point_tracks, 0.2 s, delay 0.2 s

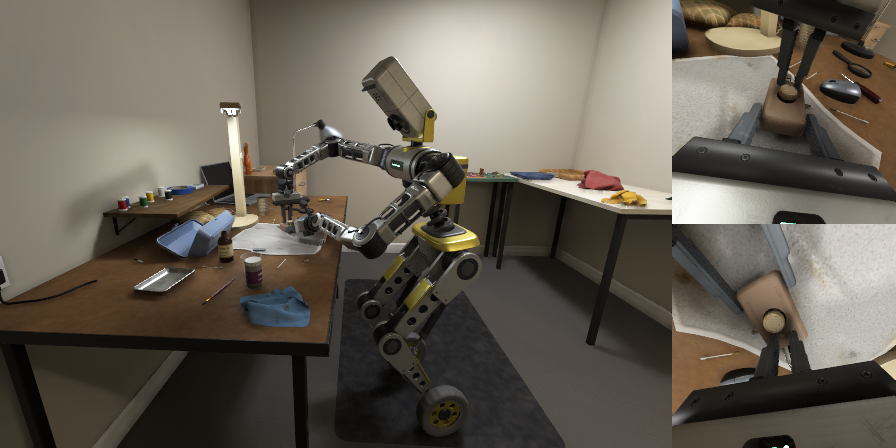R -214 -17 1410, 1 96 28, -90 13 -42, 16. L -172 15 1362, -58 12 80, 79 -17 60, 60. Base. Camera 424, 0 -96 -28
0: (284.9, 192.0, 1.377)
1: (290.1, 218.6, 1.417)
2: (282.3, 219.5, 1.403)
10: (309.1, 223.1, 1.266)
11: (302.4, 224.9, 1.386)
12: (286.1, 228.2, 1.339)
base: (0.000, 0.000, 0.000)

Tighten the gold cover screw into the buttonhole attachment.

0: (284.8, 192.0, 1.378)
1: (289.7, 218.6, 1.418)
2: (282.6, 219.5, 1.404)
10: (309.0, 223.1, 1.266)
11: (300.8, 225.3, 1.382)
12: (287.7, 227.9, 1.343)
